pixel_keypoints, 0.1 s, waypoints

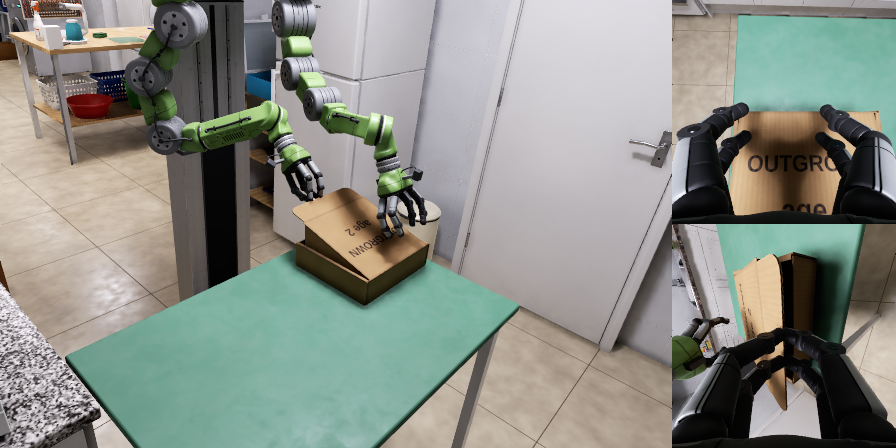R -63 -78 1380, 47 88 -9, -56 37 74, 0, tips 18 -5 146, 18 3 146, -18 6 147, -18 -5 146. L 179 6 1272, 29 95 13, -68 30 -66, 79, tips 19 48 147, 18 -48 147, -18 -48 147, -18 48 147. Base. Camera 747, 7 -87 -48

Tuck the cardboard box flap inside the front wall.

R456401500479453498473460502t500505498i500493497m500491496r500508497 L560452494563528496584510492t500500500i500500500m500500500r500500500 B501500500
